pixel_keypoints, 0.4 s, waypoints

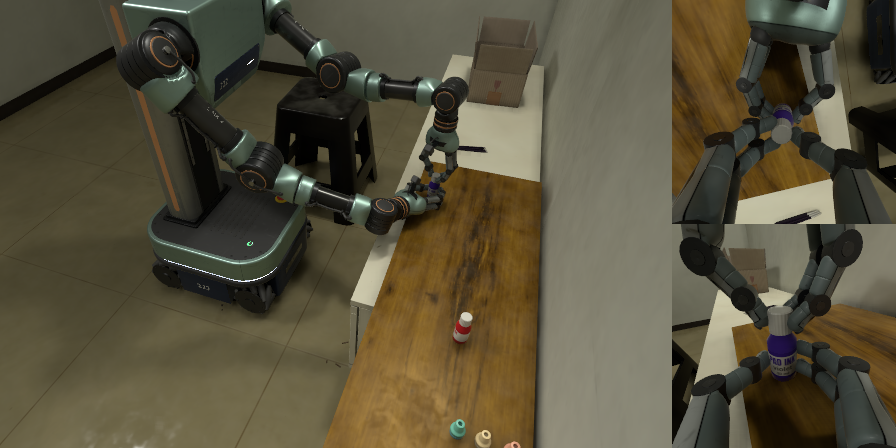R 271 -93 1255, 69 -32 65, 71 48 -52, 23, tips 0 -21 145, 12 19 146, -12 18 146. L 275 -137 1227, 0 73 68, -76 -44 48, 9, tips 0 14 145, 12 -15 147, -12 -10 146. Camera 1240, 0 -73 -68

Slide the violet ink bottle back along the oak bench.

R570468501590447497599453503t500528487i500474488m500476489 L604368499594426492601424505t500480490i500520491m500511495
